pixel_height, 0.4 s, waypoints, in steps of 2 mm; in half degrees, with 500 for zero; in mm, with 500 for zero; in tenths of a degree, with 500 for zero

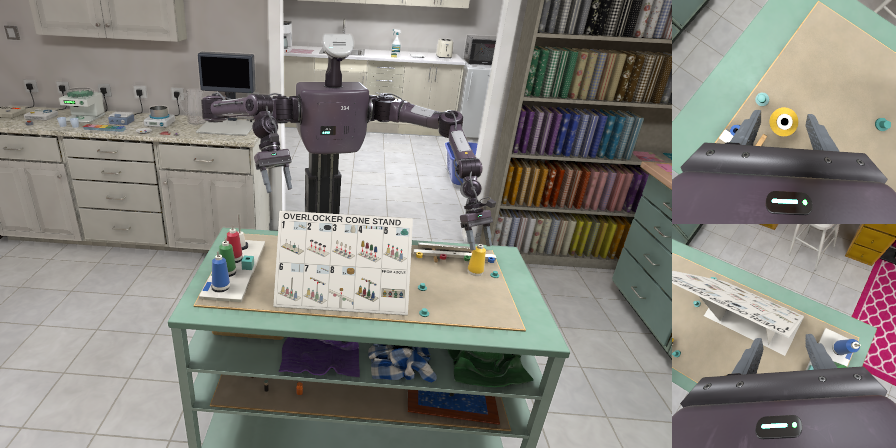R -162 649 1490, 26 82 -51, -89 0 -46, 61. L 565 882 1565, 21 87 -45, -90 0 -43, 65. Base. Camera 1808, 2 46 89, 100 -4 0

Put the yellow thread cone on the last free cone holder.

R278186580 L478250450500500500500 B500500500
